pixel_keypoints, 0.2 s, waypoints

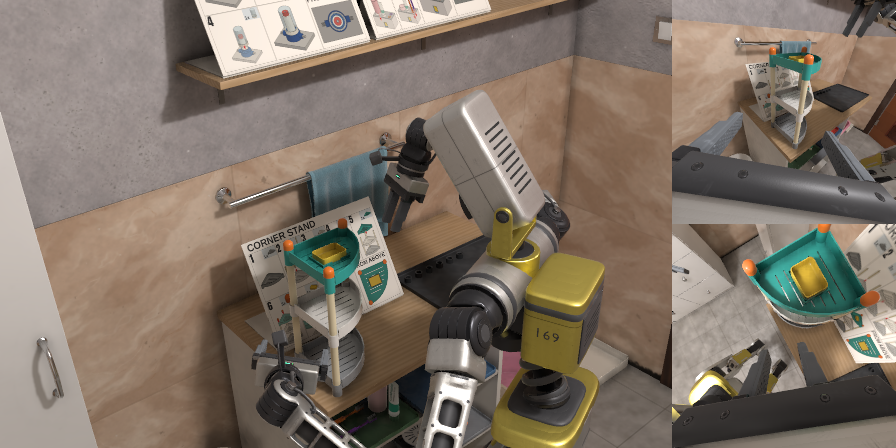R 125 -5 1610, -30 90 33, -36 -42 83, 38. L -82 250 1407, 7 -24 97, 99 15 -3, 110. Base. Camera 1171, -6 -88 -47

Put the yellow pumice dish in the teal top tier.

done
